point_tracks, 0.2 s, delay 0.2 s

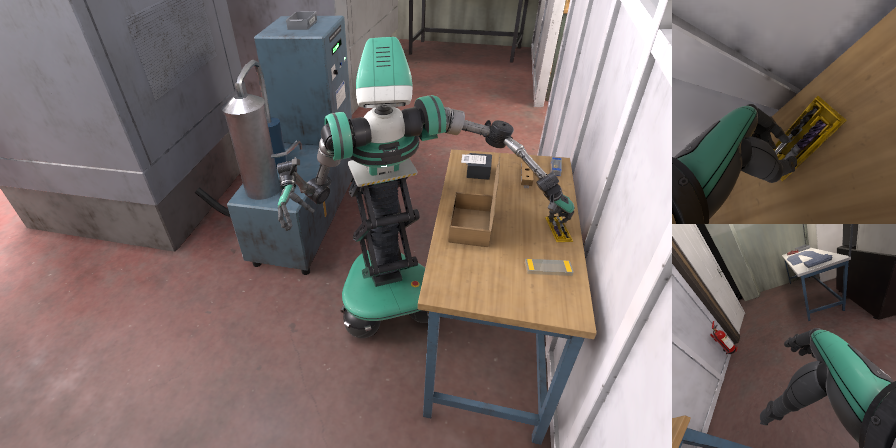R -133 -24 1711, 63 77 -7, -67 50 -55, 96, tips 15 -12 123, 21 106 124, 4 106 125, -13 107 122, -28 104 102. L 917 -15 1890, 1 61 79, -98 -16 13, 12, tips 15 -28 124, 15 -66 126, 6 -43 74, -10 -40 66, -21 -39 60. Base. Camera 1302, -9 -77 -63
0: (279.6, 192.0, 1.719)
1: (310.3, 209.1, 1.743)
2: (288.3, 224.2, 1.679)
3: (0.015, -0.012, 0.123)
4: (0.021, 0.106, 0.124)
5: (0.004, 0.106, 0.125)
6: (-0.013, 0.107, 0.122)
7: (-0.028, 0.104, 0.102)
10: (567.6, 200.6, 1.795)
11: (552.1, 218.8, 1.892)
12: (560.1, 220.0, 1.888)
13: (0.015, -0.028, 0.124)
14: (0.015, -0.066, 0.126)
15: (0.006, -0.043, 0.074)
16: (-0.010, -0.040, 0.066)
17: (-0.021, -0.039, 0.060)
base: (0.000, 0.000, 0.000)

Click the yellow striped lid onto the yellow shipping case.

10: (569.9, 192.9, 1.771)
11: (554.0, 211.7, 1.868)
12: (562.2, 212.9, 1.864)
15: (0.006, -0.044, 0.074)
16: (-0.010, -0.040, 0.065)
17: (-0.021, -0.039, 0.059)
